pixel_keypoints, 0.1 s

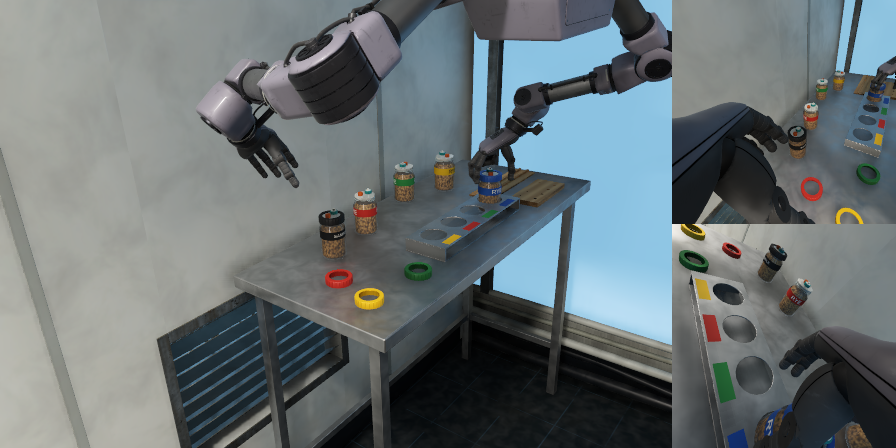R 442 -131 1660, 7 91 40, -100 7 2, 81, tips 15 -1 124, 25 94 126, 5 95 125, -11 40 65, -27 38 59. L -89 -102 1180, 55 73 41, 15 40 -90, 86, tips 16 3 124, 25 -97 126, 5 -97 126, -15 -97 122, -38 -96 106. Base. Camera 687, -7 -92 -39

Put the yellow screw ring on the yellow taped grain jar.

R656382473671443475637448473t500500501i500500500m500500500r500500499l500500500 L419351500457437498453409502t500500500i500499500m500500500r500500500l500501500
